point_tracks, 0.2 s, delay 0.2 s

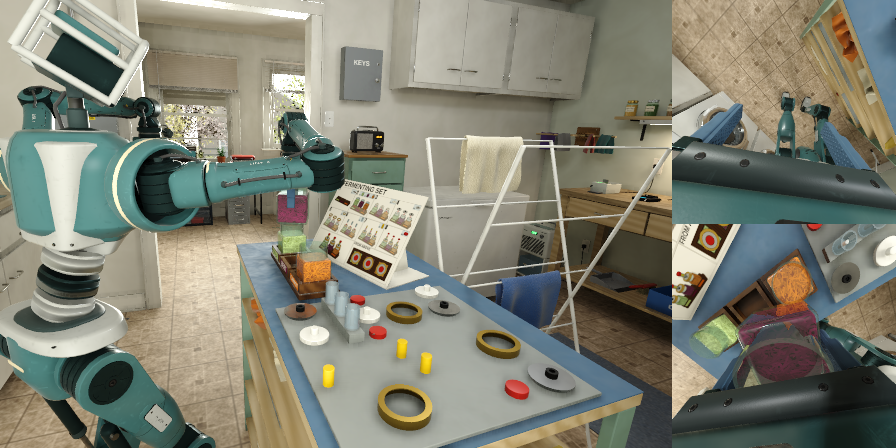R -122 -67 1080, -5 97 24, 1 25 -97, 86. L -580 -151 1216, -3 97 25, 87 15 -46, 110. Base. Camera 469, 3 -97 -25
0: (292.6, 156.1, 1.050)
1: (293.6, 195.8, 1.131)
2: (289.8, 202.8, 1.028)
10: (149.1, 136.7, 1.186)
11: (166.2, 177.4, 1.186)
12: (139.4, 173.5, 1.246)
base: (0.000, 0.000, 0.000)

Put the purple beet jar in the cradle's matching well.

0: (299.1, 174.3, 1.133)
1: (296.2, 210.2, 1.209)
2: (300.9, 217.6, 1.119)
10: (148.9, 136.7, 1.186)
11: (166.1, 177.4, 1.186)
12: (139.2, 173.6, 1.246)
